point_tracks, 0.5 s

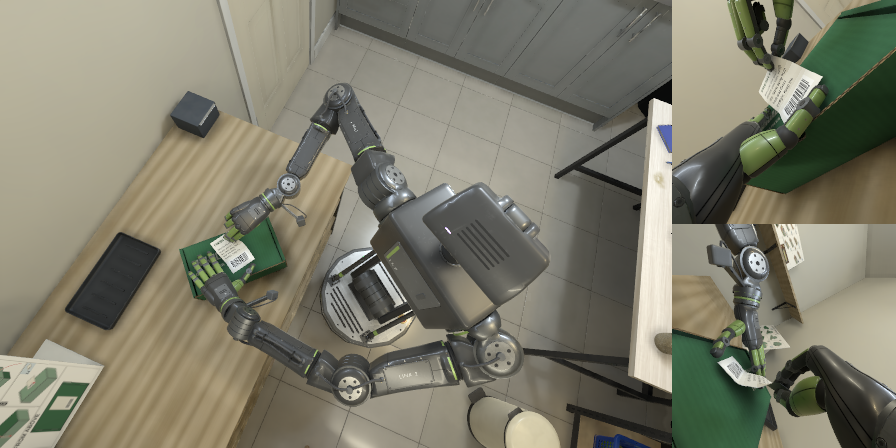R -306 33 901, -77 43 48, -29 44 -85, 0, tips 16 42 123, 24 52 125, 9 52 125, -10 43 56, -22 42 51. L -352 191 945, -44 23 87, 48 88 1, 79, tips 114 -57 46, 29 -149 89, 4 -154 101, -18 -145 97, -40 -123 85. Base. Camera 1885, 9 -32 -94
0: (256.2, 216.4, 0.843)
1: (231.4, 232.8, 0.909)
2: (227.4, 236.0, 0.892)
3: (0.016, 0.042, 0.123)
4: (0.024, 0.052, 0.125)
5: (0.009, 0.052, 0.125)
6: (-0.010, 0.043, 0.056)
7: (-0.022, 0.042, 0.051)
10: (224.3, 283.8, 0.841)
11: (227.2, 300.2, 0.946)
12: (211.3, 271.7, 0.945)
13: (0.114, -0.057, 0.046)
14: (0.029, -0.149, 0.089)
15: (0.004, -0.154, 0.101)
16: (-0.018, -0.145, 0.097)
17: (-0.040, -0.123, 0.085)
base: (0.000, 0.000, 0.000)

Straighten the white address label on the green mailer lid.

0: (261.3, 219.0, 0.840)
1: (231.9, 233.2, 0.897)
2: (228.6, 236.9, 0.880)
3: (0.017, 0.060, 0.116)
4: (0.021, 0.044, 0.121)
5: (0.004, 0.039, 0.118)
10: (225.9, 283.9, 0.852)
11: (227.9, 302.3, 0.953)
12: (212.0, 272.9, 0.955)
13: (0.114, -0.050, 0.057)
14: (0.030, -0.151, 0.086)
15: (0.005, -0.147, 0.108)
16: (-0.018, -0.144, 0.098)
